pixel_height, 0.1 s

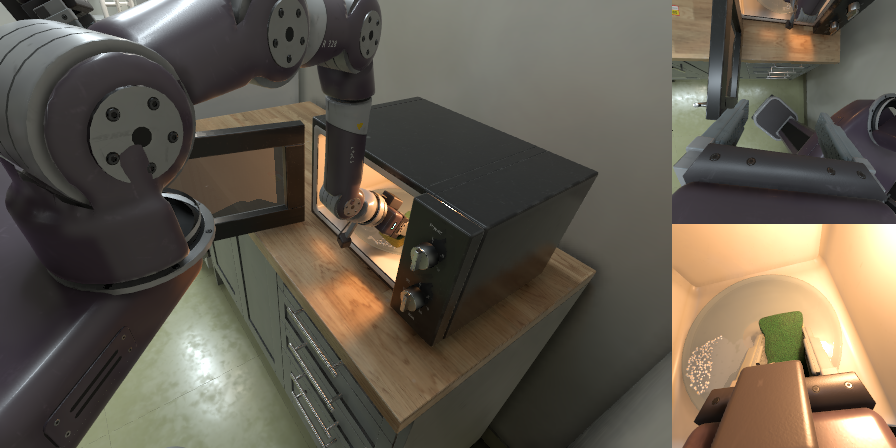R 182 477 631, 69 58 44, 54 0 -84, 51. L -282 143 484, 43 90 0, 36 -17 -92, 94. Camera 544, 3 61 79, 100 -5 0

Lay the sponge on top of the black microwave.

R406230067500503500499 L113075400500500500500
